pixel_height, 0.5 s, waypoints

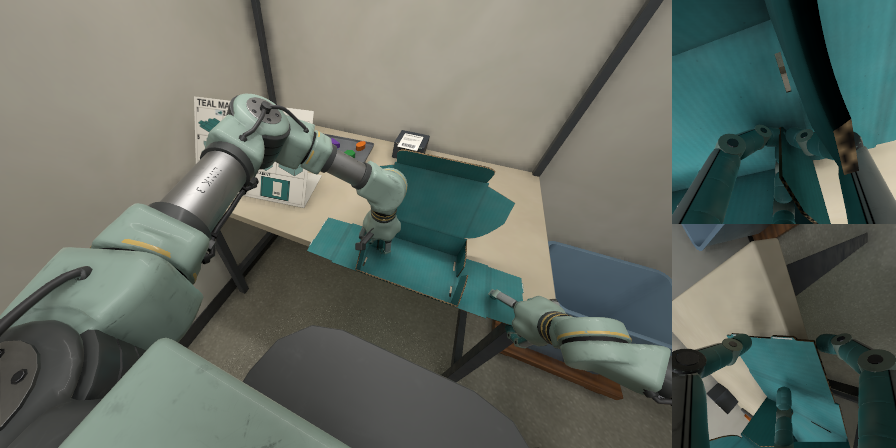R 417 581 269, 17 79 60, -92 34 -19, 75, tips 0 -46 147, 39 23 147, -39 23 147. L 122 577 461, 7 99 15, -98 4 19, 0, tips 0 10 142, 6 -3 143, -4 -3 142. Base. Camera 591, 0 73 69, 100 0 0

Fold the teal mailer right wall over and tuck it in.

R517301034501493502501t500500500i500500500m500500500 L377246007498501500508t500487493i479512483m518511486 B500500500
